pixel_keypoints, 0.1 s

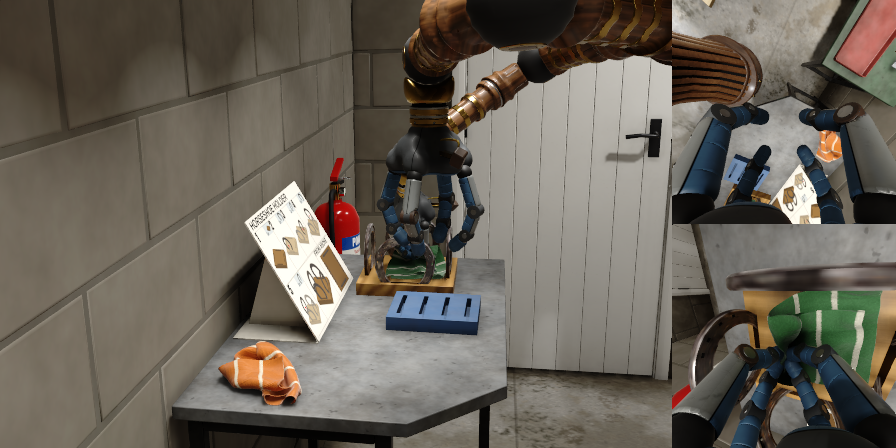R 199 70 2078, 9 83 55, -82 38 -43, 5, tips 0 -13 179, 14 3 178, 2 12 179, -13 1 180. L 148 23 1257, 3 97 23, -48 21 -85, 65, tips 0 43 179, 42 0 178, 0 -42 179, -42 0 178. Base. Camera 682, -3 -97 -26

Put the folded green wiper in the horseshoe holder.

R572484503577538502571542504t500508496i490497495m498490494r514499492 L591408500581530498602510502t500500500i500500500m500499500r500500500 B500500500
